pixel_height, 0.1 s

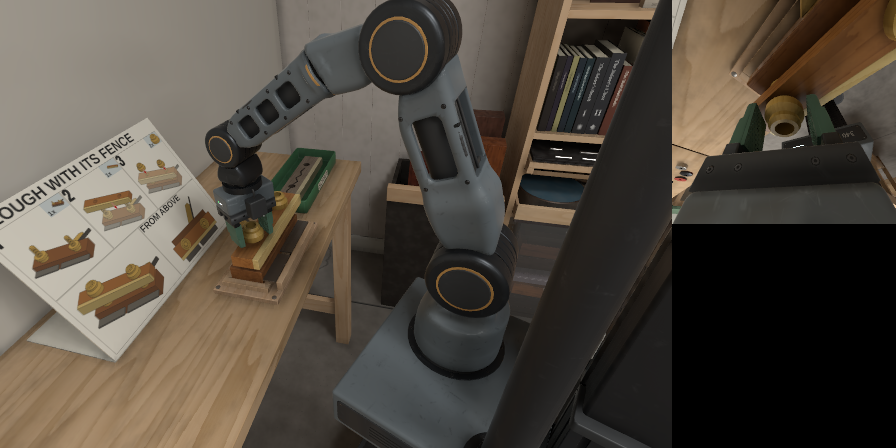R -175 460 616, 1 100 0, 75 -1 66, 52. Base. Camera 580, -1 59 81, 100 2 0

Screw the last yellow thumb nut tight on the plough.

R251231120500558500478
